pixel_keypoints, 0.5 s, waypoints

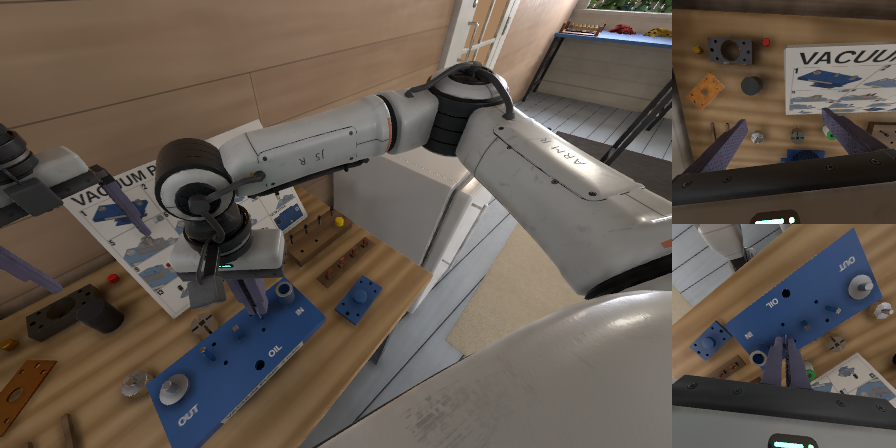R -134 138 416, -1 70 72, -100 3 -4, 7. L -399 51 414, 0 69 72, 55 -60 58, 128. Base. Camera 1310, 0 -70 -72

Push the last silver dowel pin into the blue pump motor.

R402559508428619507416619507 L206462504309503503214591503 B500500500
